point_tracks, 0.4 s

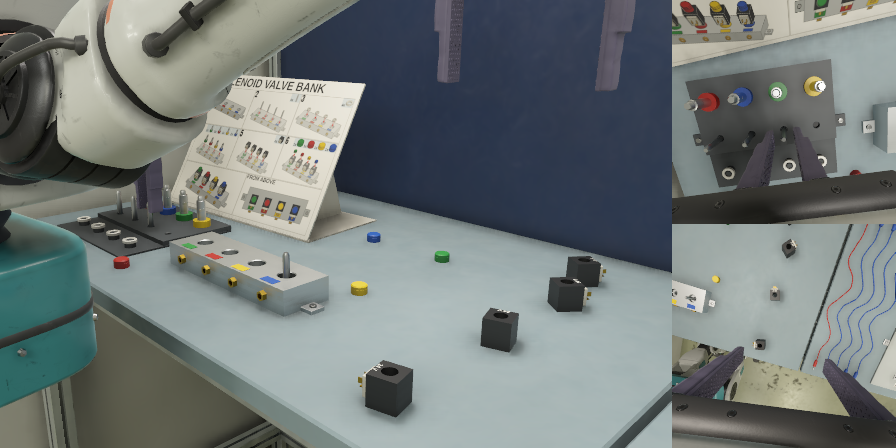R 159 -130 553, -1 96 28, 80 18 -58, 128. L -337 -37 1172, -1 96 28, 70 21 -69, 31. Base. Camera 339, 1 -96 -28
0: (534.7, -83.0, 0.519)
1: (444.0, 67.7, 0.596)
2: (612.3, 74.6, 0.510)
10: (143.7, 136.1, 1.138)
11: (155.7, 205.0, 1.154)
12: (141.7, 199.8, 1.189)
base: (0.000, 0.000, 0.000)

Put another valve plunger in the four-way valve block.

0: (535.1, -82.9, 0.519)
1: (444.2, 67.8, 0.595)
2: (612.6, 74.8, 0.510)
10: (143.4, 140.0, 1.139)
11: (151.3, 207.1, 1.166)
12: (145.8, 205.0, 1.180)
